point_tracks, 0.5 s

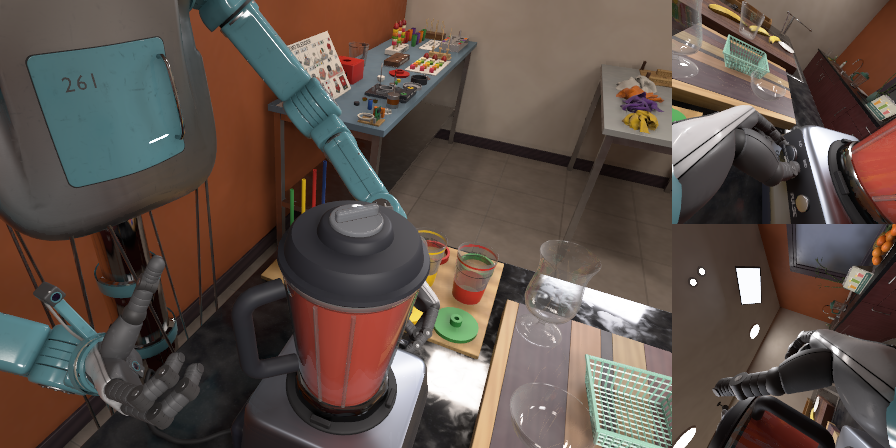R -132 102 433, 86 -51 -8, 21 49 -85, 73, tips 71 -6 112, 23 80 105, 5 84 111. L 92 176 692, -45 74 -50, -87 -49 6, 12, tips 15 -28 124, 15 -66 125, 7 -45 63. Base. Camera 651, 5 -83 -56
0: (90.8, 392.6, 0.442)
1: (196.7, 300.1, 0.472)
2: (192.3, 368.4, 0.394)
3: (0.071, -0.006, 0.112)
4: (0.023, 0.080, 0.105)
5: (0.005, 0.084, 0.111)
10: (424.7, 276.2, 0.751)
11: (387.0, 334.6, 0.693)
12: (405.7, 345.3, 0.691)
13: (0.015, -0.028, 0.124)
14: (0.015, -0.066, 0.125)
15: (0.007, -0.045, 0.063)
base: (0.000, 0.000, 0.000)

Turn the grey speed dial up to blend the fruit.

0: (90.1, 392.2, 0.443)
1: (196.0, 299.8, 0.472)
2: (191.4, 367.6, 0.394)
4: (0.023, 0.081, 0.105)
10: (423.0, 275.9, 0.758)
11: (393.6, 334.8, 0.688)
12: (400.4, 342.3, 0.697)
13: (0.020, -0.052, 0.116)
14: (0.019, -0.043, 0.117)
